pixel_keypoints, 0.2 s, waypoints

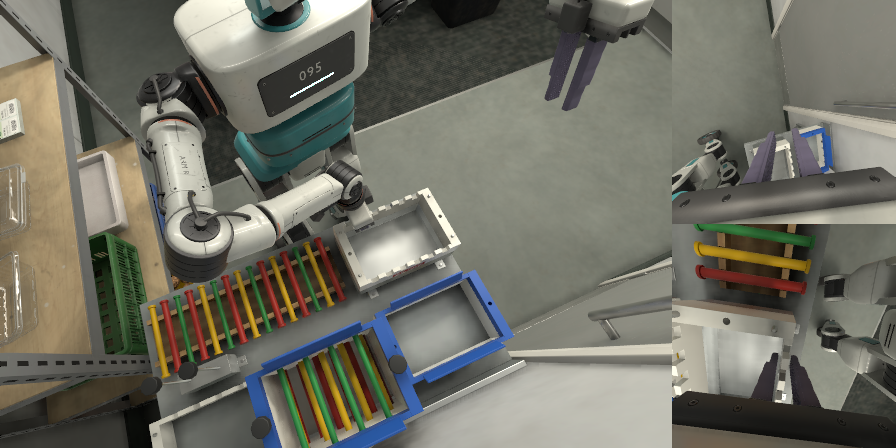R 67 -8 900, 21 30 93, -39 -85 36, 22. L 402 -226 602, 17 64 75, 34 68 -65, 30. Base. Camera 912, -4 -37 -93

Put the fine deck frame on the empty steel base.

R517470500527504500521484500 L749201500 B500500500
